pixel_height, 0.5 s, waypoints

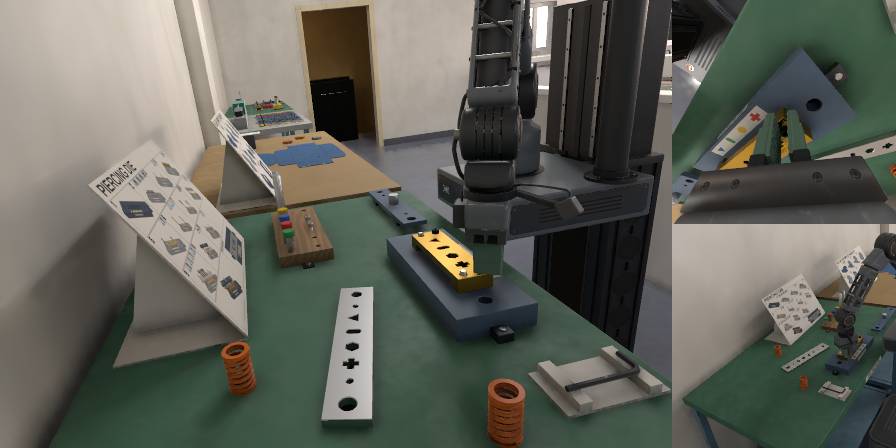R 193 295 575, 0 100 0, -41 0 -91, 12. Base. Camera 371, -4 34 94, 99 11 0

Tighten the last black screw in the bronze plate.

R482264075500631500488
